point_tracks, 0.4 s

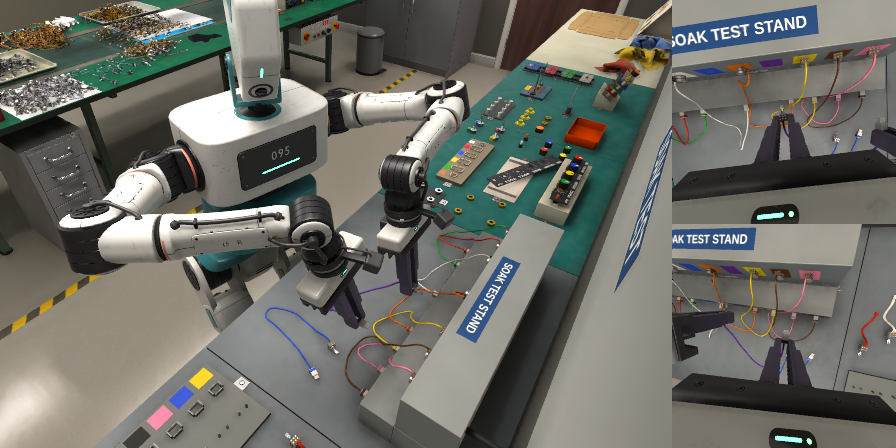R 34 169 807, 27 66 70, -56 70 -45, 11. L 148 124 904, 14 81 57, -56 54 -63, 14. Base. Camera 820, 2 -76 -65
0: (336.1, 277.9, 0.723)
1: (358.2, 309.2, 0.814)
2: (349.0, 322.7, 0.800)
10: (404.6, 237.3, 0.836)
11: (404.0, 289.3, 0.894)
12: (411.6, 278.9, 0.915)
base: (0.000, 0.000, 0.000)

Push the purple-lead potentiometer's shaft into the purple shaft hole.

0: (340.0, 278.7, 0.724)
1: (360.3, 312.9, 0.811)
2: (354.4, 321.6, 0.802)
10: (437.1, 254.3, 0.827)
11: (435.7, 304.0, 0.887)
12: (440.1, 297.7, 0.900)
